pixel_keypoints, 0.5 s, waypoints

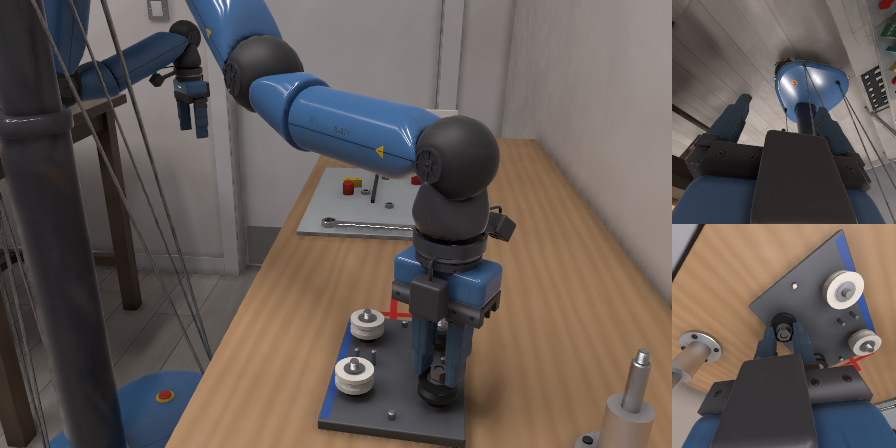R 108 147 604, 0 92 39, -80 -23 55, 26. L -360 -240 1461, 0 92 38, 58 31 -75, 94. Base. Camera 427, 0 -92 -38

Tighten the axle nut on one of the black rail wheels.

R611554500619697539584718461 L353285500 B500500500
